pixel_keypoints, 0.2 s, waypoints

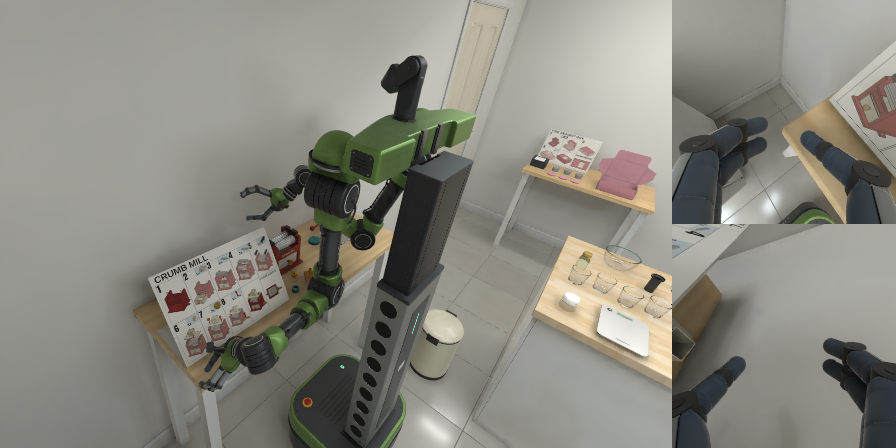R -324 -66 1269, -95 22 -22, -9 -87 -48, 77, tips 0 -48 146, 12 47 147, -12 46 147. L -368 436 993, -71 65 27, -19 -55 82, 32, tips 0 25 145, 12 -24 146, -12 -24 147. Base. Camera 981, 11 -84 -53

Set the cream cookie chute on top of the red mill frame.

R440462493410490498407447528t500499500i500500501m500500500 L398689501373715497371734504t500500500i500500500m500500500 B500500500
